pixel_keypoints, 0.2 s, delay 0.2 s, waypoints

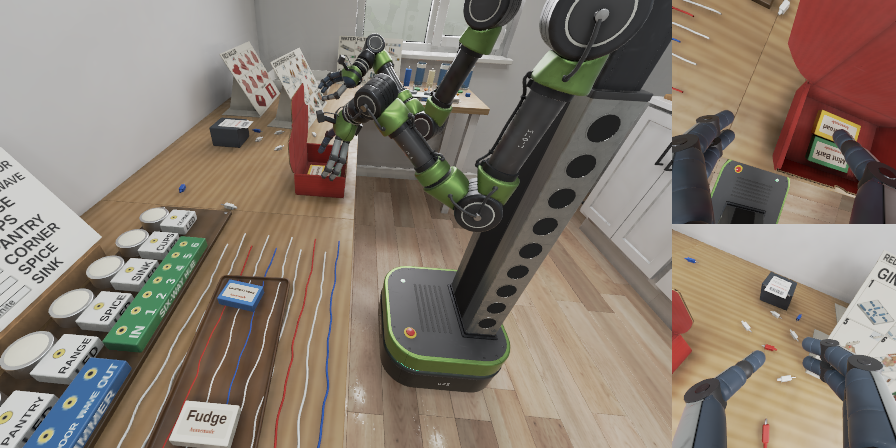R -44 -500 1141, -87 37 33, -18 -85 50, 40, tips 0 -29 146, 12 28 147, -12 28 146. L -29 -175 831, -46 68 57, -19 -70 69, 109, tips 0 63 145, 12 -62 147, -12 -62 147. Base. Camera 506, 4 -79 -62

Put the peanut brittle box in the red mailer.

R515278500489312498486295503t500500500i500500500m500500500 L506372337467412324491462333t500501500i500499500m500500500 B500500500
